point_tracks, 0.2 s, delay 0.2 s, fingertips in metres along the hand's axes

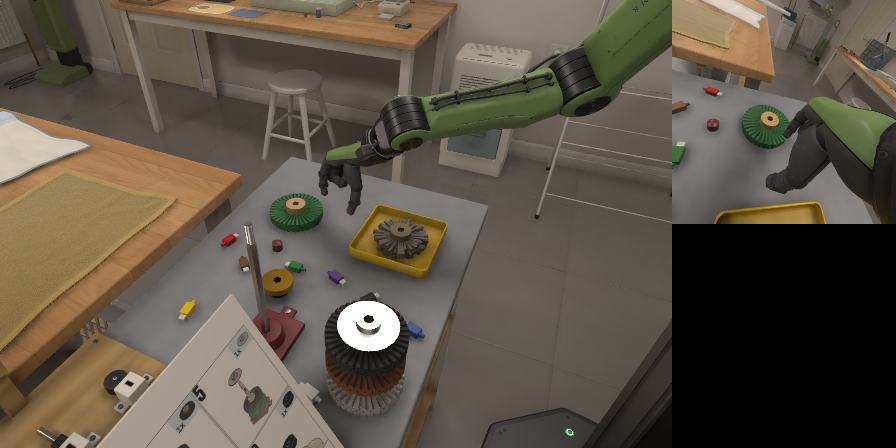R 3 -49 888, -14 82 56, -65 -50 57, 41, tips 15 8 124, 15 85 126, 6 44 74, -10 40 66. Camera 594, -1 -78 -63
0: (346.3, 140.6, 0.822)
1: (347.0, 205.1, 0.871)
2: (326.5, 190.2, 0.906)
3 thumb: (0.015, 0.008, 0.124)
4 index: (0.015, 0.085, 0.126)
5 middle: (0.006, 0.044, 0.074)
6 ring: (-0.010, 0.040, 0.066)

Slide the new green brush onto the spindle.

0: (292.9, 140.6, 0.830)
1: (312.8, 195.5, 0.902)
2: (288.0, 185.8, 0.927)
6 ring: (-0.010, 0.040, 0.065)
